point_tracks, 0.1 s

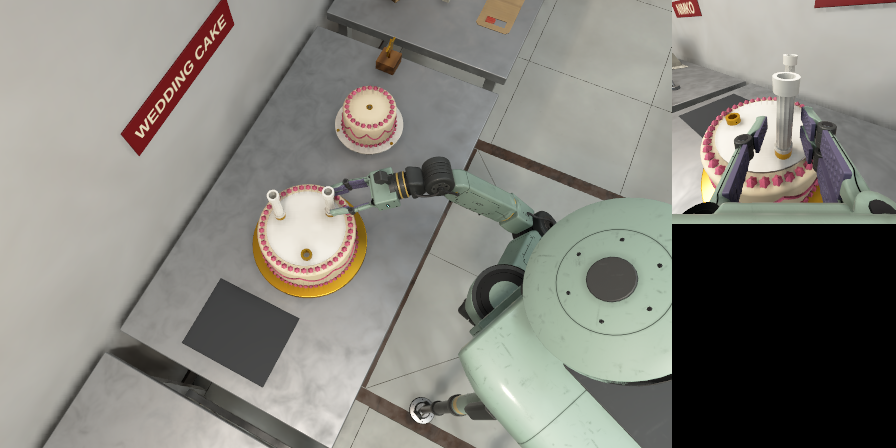R 1 -56 1222, -95 22 24, -13 -93 34, 42. Base. Camera 2097, -4 -36 -93
0: (383.9, 188.3, 1.193)
1: (337.3, 211.8, 1.211)
2: (334.0, 188.1, 1.232)
base: (0.000, 0.000, 0.000)

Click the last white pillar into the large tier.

0: (395.5, 185.0, 1.185)
1: (348.4, 208.8, 1.203)
2: (344.8, 185.0, 1.224)
